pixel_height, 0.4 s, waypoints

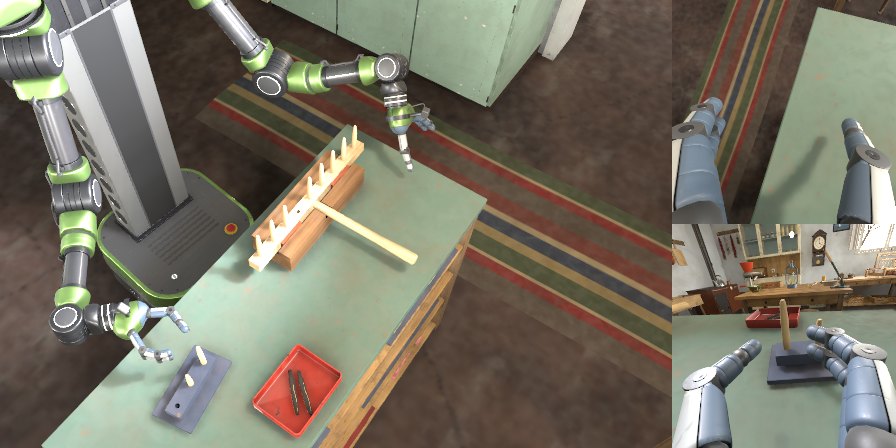R -339 1324 569, 91 6 -42, -42 0 -91, 49, tips 0 -34 145, 12 33 146, -12 33 147. L 248 1335 1152, 51 85 -14, -39 8 -92, 126, tips 0 75 145, 12 -74 147, -12 -74 147. Base. Camera 1406, 1 83 56, 100 -1 0

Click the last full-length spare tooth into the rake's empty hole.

R181345077500500500492t500504500i500495500m500495500 L418145071500500500500 B500500500
